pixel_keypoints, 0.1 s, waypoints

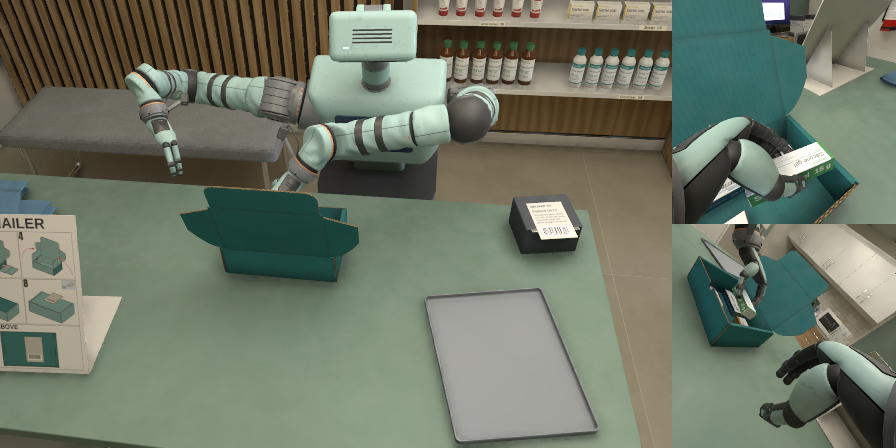R -364 -128 1419, 13 88 47, 34 40 -85, 35, tips 13 15 104, 18 63 105, 4 63 105. L -158 -36 1344, -53 36 77, 33 -75 58, 25, tips 13 -20 104, 18 -57 105, 3 -57 105. Base. Camera 967, -4 -75 -67

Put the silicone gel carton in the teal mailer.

R327340500339409502342422498t500500500m500501500 L455461527429489518426504524t501484496i500511497m500506498 B500501500
